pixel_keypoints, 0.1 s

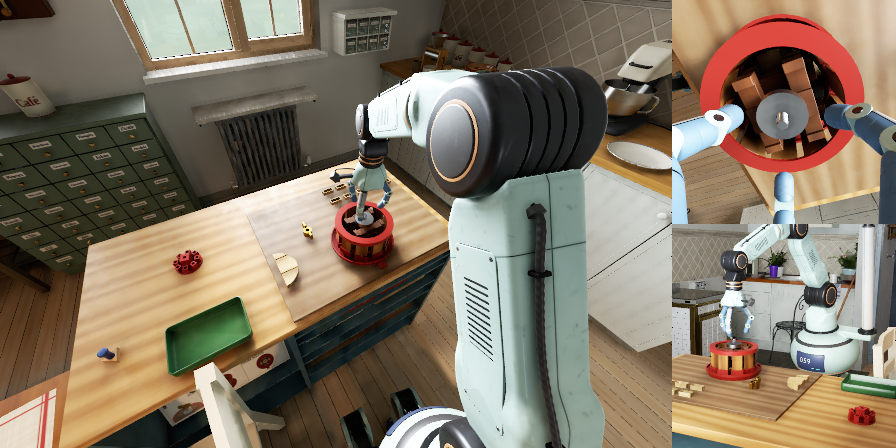R 85 -51 719, 0 68 74, 35 -69 63, 73, tips 0 -44 146, 39 22 147, -39 22 146. Base. Camera 664, 0 -68 -73

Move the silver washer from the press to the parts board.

R532425510523493506532459512t500500500i500500500m500500500 B500500500
